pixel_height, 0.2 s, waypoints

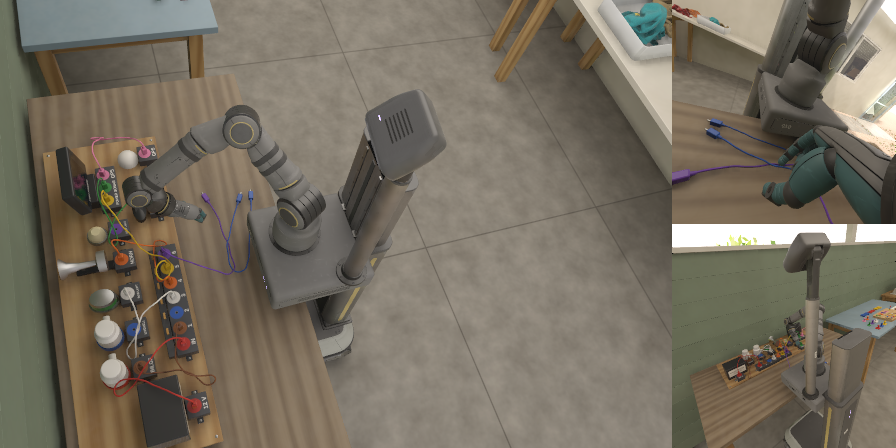R -154 1428 762, 12 95 29, 96 -4 -28, 16, tips 13 19 104, 13 59 105, 5 37 63. Base. Camera 1556, 15 87 47, 98 -17 0

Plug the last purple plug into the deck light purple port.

R203209117517467499500t500500500i500500500m500500500 B500500500
